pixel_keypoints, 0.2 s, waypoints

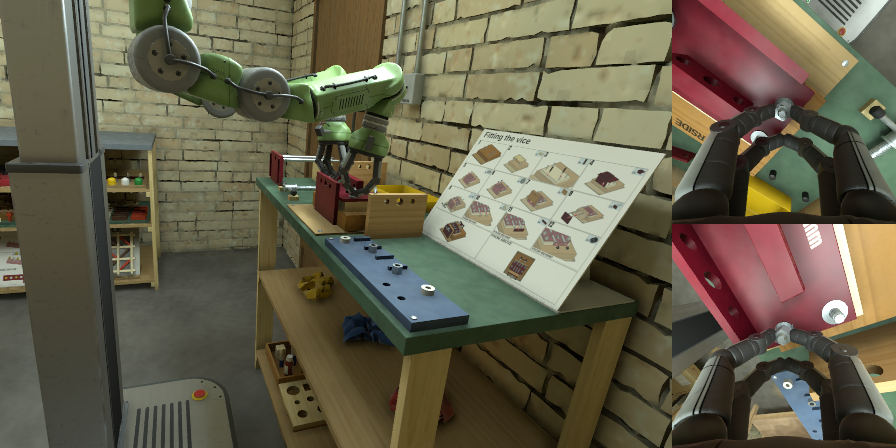R 46 -81 981, -27 93 25, 96 28 1, 11, tips 18 -15 147, 18 13 145, -18 6 143, -18 -5 143. L -4 -136 1156, -1 98 18, -84 -11 54, 11, tips 18 12 145, 18 -15 147, -18 -5 143, -18 5 143. Base. Camera 1153, 8 -95 -29

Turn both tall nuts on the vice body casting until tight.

R530375498512445504519450497t500519491i500480492m500486493r500513493 L498362496497427495501428495t500483492i500531483m500520489r500481489 B500500500
